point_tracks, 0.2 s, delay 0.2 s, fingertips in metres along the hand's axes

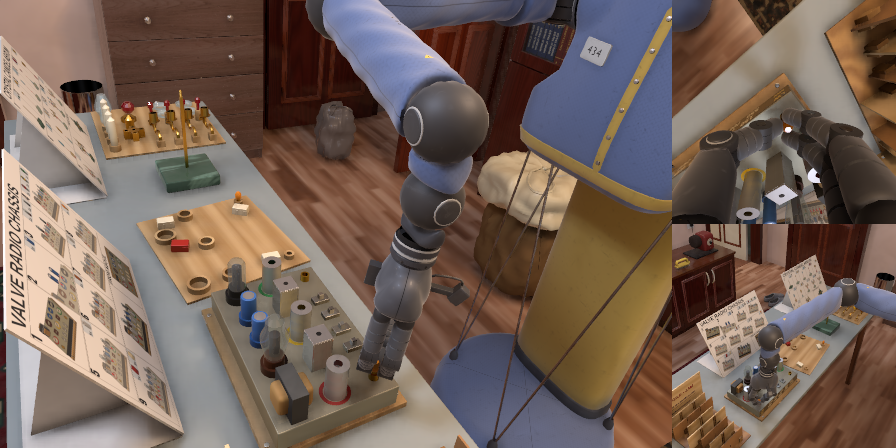R 59 193 745, -21 85 48, -21 44 -87, 0, tips 0 -12 176, 15 7 177, -15 8 178. Base. Camera 651, 8 -83 -55
0: (398.9, 291.3, 0.688)
1: (377.3, 352.5, 0.754)
2: (375.4, 361.8, 0.737)
3 thumb: (0.000, -0.012, 0.176)
4 index: (0.015, 0.007, 0.177)
5 middle: (-0.015, 0.008, 0.178)
base: (0.000, 0.000, 0.000)

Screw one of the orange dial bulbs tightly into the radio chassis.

0: (399.3, 292.1, 0.687)
1: (379.4, 354.2, 0.752)
2: (374.2, 362.2, 0.736)
3 thumb: (0.000, -0.004, 0.172)
4 index: (0.015, 0.004, 0.176)
5 middle: (-0.015, 0.003, 0.176)
